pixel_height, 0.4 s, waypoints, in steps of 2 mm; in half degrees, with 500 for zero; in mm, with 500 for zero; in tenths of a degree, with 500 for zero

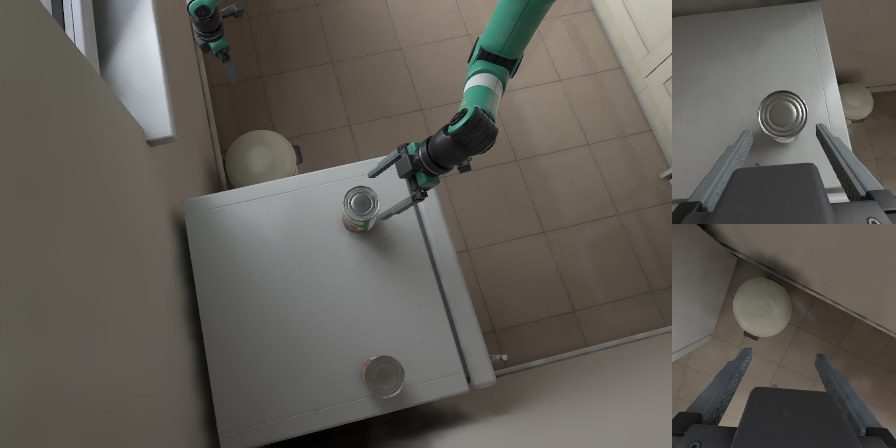R -293 1083 763, 0 100 0, -56 0 83, 80. L 94 877 325, -53 84 -13, -23 0 97, 80. Base. Camera 1863, 1 96 29, 100 -1 0

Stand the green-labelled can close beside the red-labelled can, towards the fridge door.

R223066390500500500500 L358208461500500499500 B500500500
